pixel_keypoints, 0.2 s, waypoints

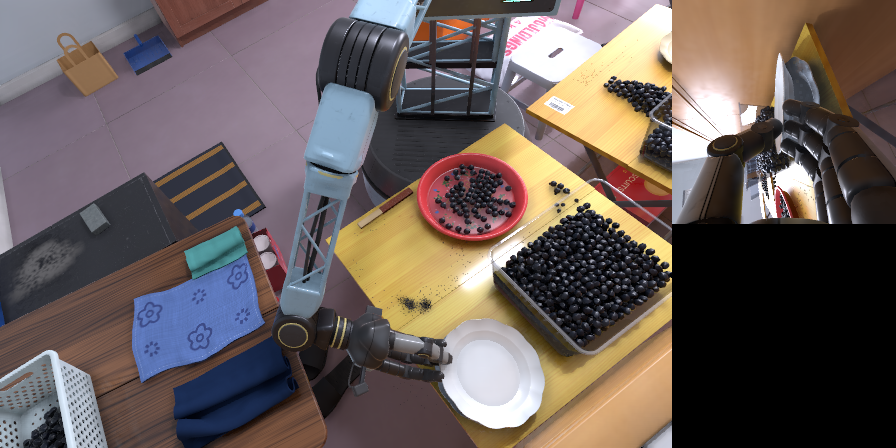R 193 256 781, 96 26 5, -17 45 88, 0, tips 0 -14 175, 30 7 177, 0 9 178, -30 6 177. Camera 896, -18 -52 -84

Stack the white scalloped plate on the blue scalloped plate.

R540676501601699510596702509t500524487i500490496m500487494r500488494
